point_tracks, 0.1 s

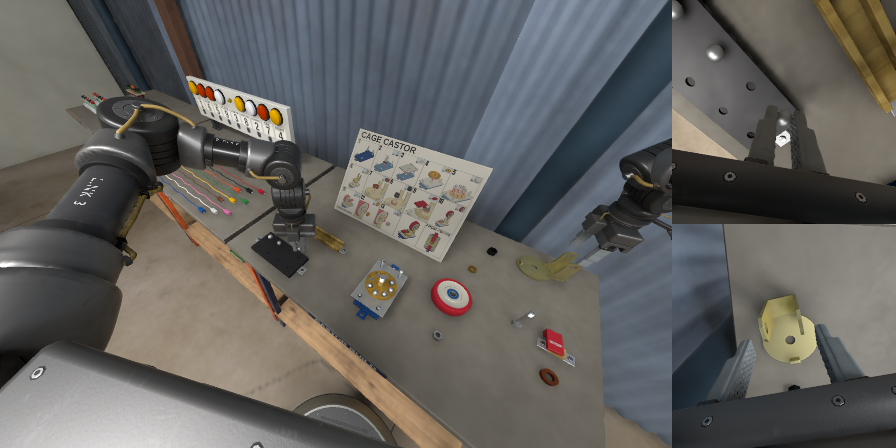R 656 76 601, 0 70 72, -38 67 -64, 60. L -112 69 685, 0 69 72, 100 2 -1, 15. Base. Camera 594, 0 -70 -72
0: (620.0, 219.5, 0.515)
1: (574.6, 240.5, 0.627)
2: (584.3, 262.8, 0.576)
10: (293.3, 217.9, 0.599)
11: (304.0, 245.8, 0.685)
12: (292.7, 245.5, 0.686)
base: (0.000, 0.000, 0.000)

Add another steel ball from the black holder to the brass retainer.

0: (620.1, 219.7, 0.516)
1: (574.7, 240.6, 0.628)
2: (584.4, 262.9, 0.576)
10: (311.8, 221.1, 0.584)
11: (319.9, 249.4, 0.670)
12: (309.3, 249.3, 0.670)
